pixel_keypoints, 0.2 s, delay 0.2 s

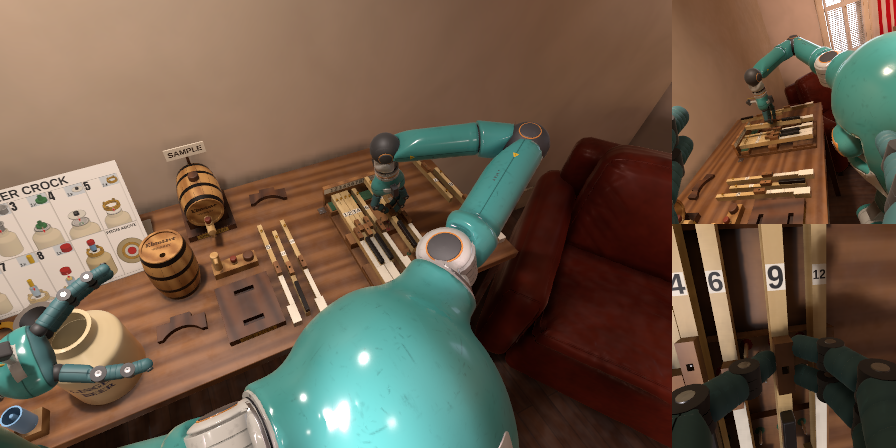R 150 -47 1093, 16 54 82, 90 -42 10, 8, tips 0 -13 145, 12 12 146, -12 12 146. L -304 134 548, 82 -39 43, 52 82 -25, 126, tips 0 75 145, 12 -74 147, -12 -74 147. Base. Camera 893, 0 -66 -75

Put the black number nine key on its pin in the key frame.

R550441506549481508555477507t500512495i500491497m500491497 L186709500 B500500500
